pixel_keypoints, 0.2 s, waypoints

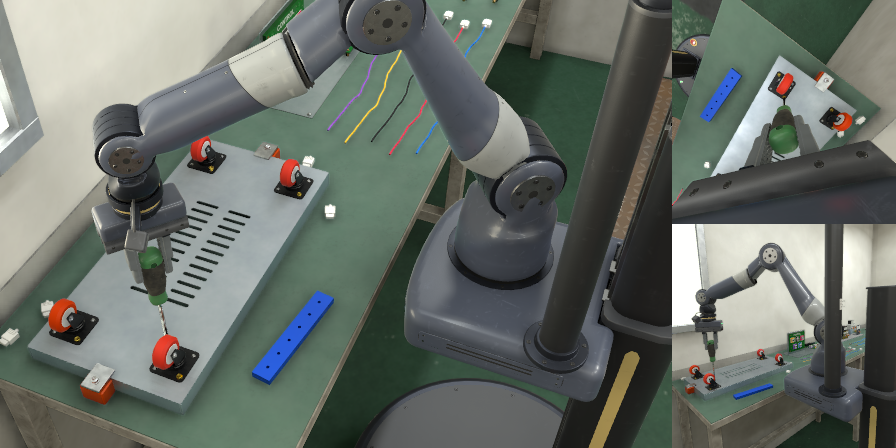R -253 60 1169, 0 71 70, -89 32 -33, 31. Base. Camera 1049, 0 -71 -70

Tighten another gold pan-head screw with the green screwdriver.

R303468499326549503306576496
